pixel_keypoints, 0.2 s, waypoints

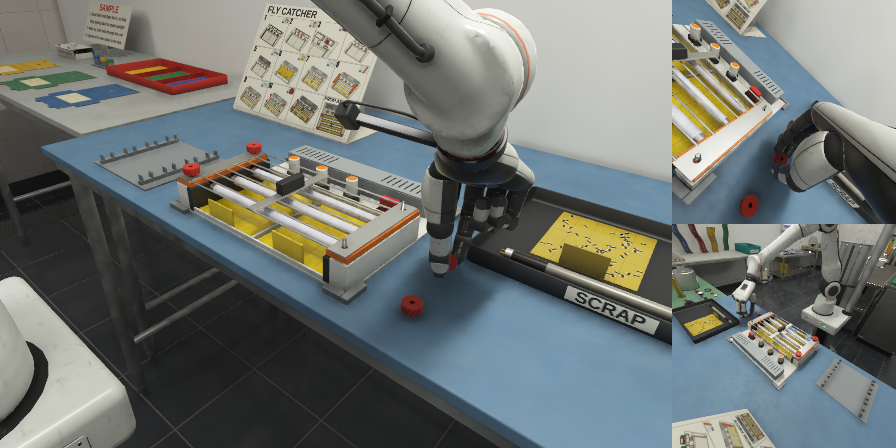R 145 40 601, -2 87 50, 47 -44 77, 18, tips 22 46 176, 33 83 177, 9 86 178, -14 58 81, -31 59 74. Base. Camera 380, 1 -86 -50

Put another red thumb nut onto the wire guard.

R626370465611510477612498460t499514496i499496498m500491496r500502498l500501498 B500500500
